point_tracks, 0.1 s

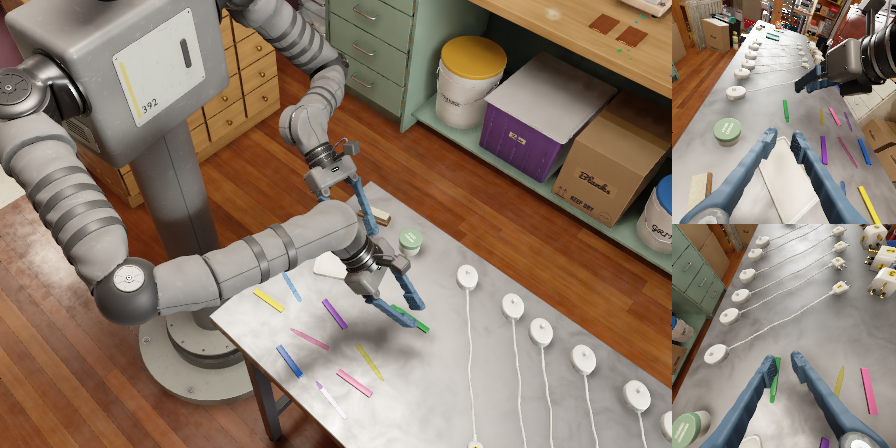R 141 165 1100, 58 66 48, -43 75 -50, 22. L 57 18 1192, 50 87 0, -76 43 -48, 22. Camera 1072, 0 -59 -80
0: (375.1, 271.8, 1.042)
1: (414.6, 302.2, 1.110)
2: (406.3, 320.9, 1.089)
10: (334.0, 180.6, 1.191)
11: (355.7, 236.7, 1.181)
12: (370.9, 227.6, 1.202)

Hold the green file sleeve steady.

0: (399.0, 268.3, 1.068)
1: (429.1, 304.4, 1.138)
2: (417.9, 320.7, 1.118)
10: (326.1, 212.8, 1.173)
11: (353.4, 267.4, 1.175)
12: (367.5, 255.3, 1.194)
